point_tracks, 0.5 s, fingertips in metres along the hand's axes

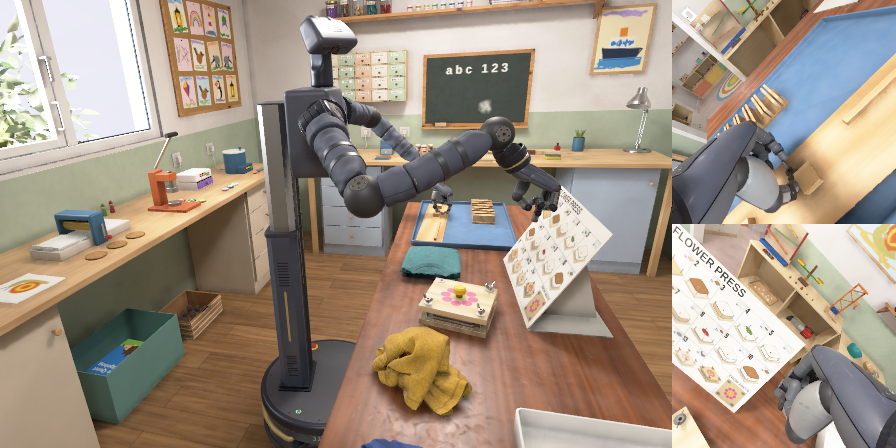R 458 -15 969, 5 94 33, 100 -1 -10, 0, tips 21 44 80, 17 48 125, 6 43 74, -10 40 66, -22 39 60. L 471 -60 1869, 5 94 34, -88 -12 46, 17, tips 15 -24 124, 15 -69 125, 6 -43 68, -10 -41 61, -21 -40 55. Base. Camera 629, -5 -94 -34
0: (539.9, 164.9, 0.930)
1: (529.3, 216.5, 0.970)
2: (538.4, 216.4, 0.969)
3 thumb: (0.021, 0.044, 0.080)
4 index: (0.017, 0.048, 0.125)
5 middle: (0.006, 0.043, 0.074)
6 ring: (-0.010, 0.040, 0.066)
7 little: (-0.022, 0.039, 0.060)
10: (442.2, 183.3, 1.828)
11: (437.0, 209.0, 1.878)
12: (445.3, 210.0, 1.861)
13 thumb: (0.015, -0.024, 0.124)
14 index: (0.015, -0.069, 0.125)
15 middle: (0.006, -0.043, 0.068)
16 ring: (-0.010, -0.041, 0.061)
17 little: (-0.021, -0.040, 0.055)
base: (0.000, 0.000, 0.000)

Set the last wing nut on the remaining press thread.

0: (539.9, 164.9, 0.930)
1: (529.3, 216.5, 0.970)
2: (538.3, 216.4, 0.968)
5 middle: (0.006, 0.044, 0.074)
6 ring: (-0.010, 0.040, 0.067)
10: (442.5, 177.4, 1.820)
11: (438.9, 203.6, 1.866)
12: (443.8, 204.1, 1.856)
13 thumb: (0.015, -0.029, 0.123)
14 index: (0.015, -0.066, 0.124)
15 middle: (0.006, -0.043, 0.069)
